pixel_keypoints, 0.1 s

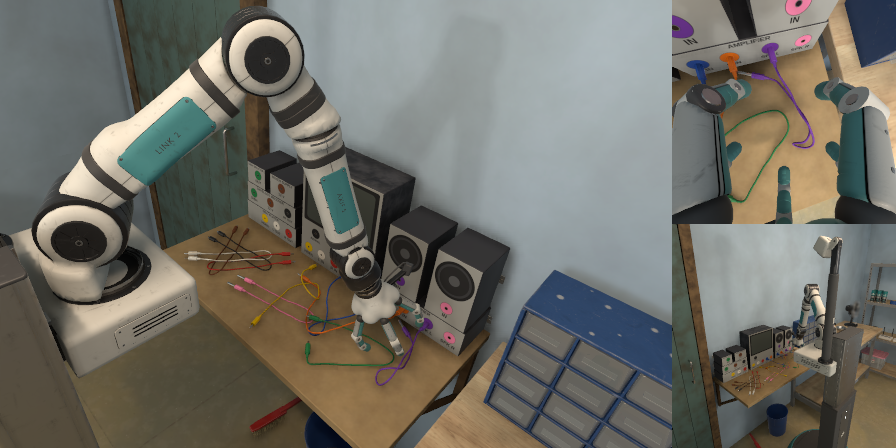R 120 234 993, 36 69 63, -33 73 -60, 119, tips 0 -70 147, 64 -21 147, 39 53 147, -39 54 147, -64 -21 147. Base. Camera 853, 7 -83 -55

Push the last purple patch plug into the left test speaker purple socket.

R539606496557622494548690494t500507500i490503500m493491500r507491500l511503500 B500500500
